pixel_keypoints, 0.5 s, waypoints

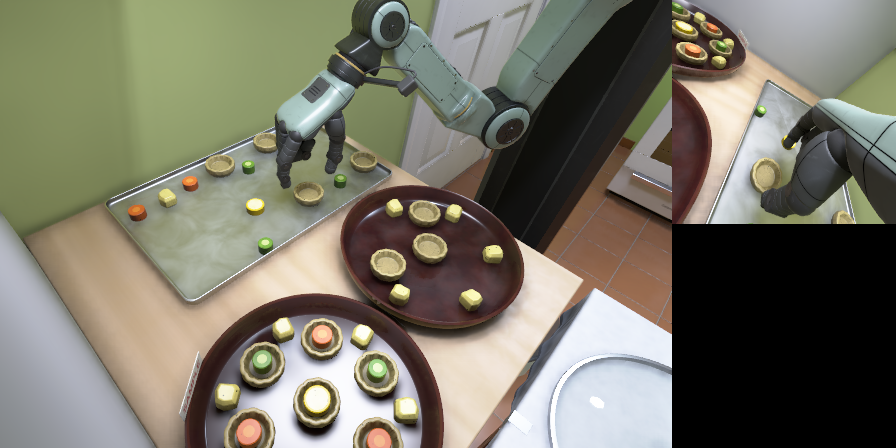R -47 -90 703, -10 71 70, -83 33 -45, 46, tips 19 11 149, 19 101 150, 8 52 89, -14 49 80. Base. Camera 511, 7 -70 -71

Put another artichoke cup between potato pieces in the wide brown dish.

R476360542486439535457453540t500503500i500497500m500500500r500500500 B500500500
